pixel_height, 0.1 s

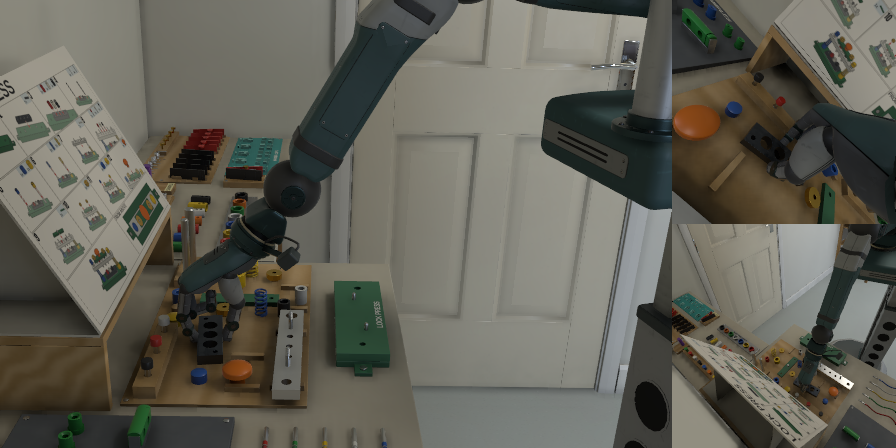R -161 541 936, 0 100 1, -99 0 -11, 16, tips 14 25 124, 15 68 125, 7 45 63. Base. Camera 558, 1 37 93, 100 -3 0

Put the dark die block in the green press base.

R209328023500500500485t503522493i503478493m500500500 B500500500
